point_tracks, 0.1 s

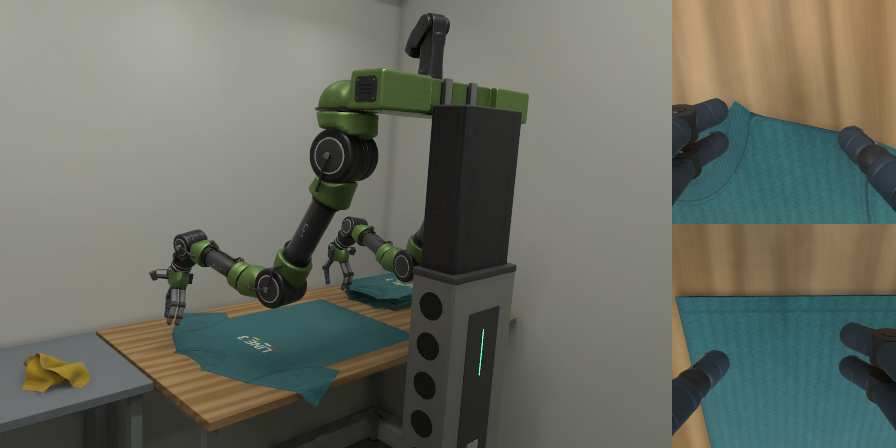R 2 221 2101, -6 98 16, 73 16 -66, 70, tips 0 -44 145, 12 43 147, -12 43 147. L -487 271 1653, -19 98 -2, -47 -7 88, 69, tips 0 44 146, 12 -43 147, -12 -43 147. Base. Camera 1449, 5 -99 -16
0: (337.5, 250.6, 2.082)
1: (326.8, 279.2, 2.131)
2: (344.3, 284.6, 2.071)
3: (0.000, -0.044, 0.145)
4: (0.012, 0.043, 0.147)
5: (-0.012, 0.043, 0.147)
10: (177.6, 275.0, 1.655)
11: (166.6, 311.8, 1.692)
12: (173.0, 318.3, 1.613)
13: (0.000, 0.044, 0.146)
14: (0.012, -0.043, 0.147)
15: (-0.012, -0.043, 0.147)
base: (0.000, 0.000, 0.000)

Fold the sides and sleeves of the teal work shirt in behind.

0: (336.8, 252.0, 2.085)
1: (326.4, 280.7, 2.134)
2: (344.0, 285.9, 2.074)
3: (0.000, -0.044, 0.146)
10: (183.2, 274.2, 1.670)
11: (174.9, 309.6, 1.717)
12: (184.5, 317.5, 1.643)
13: (0.000, 0.045, 0.146)
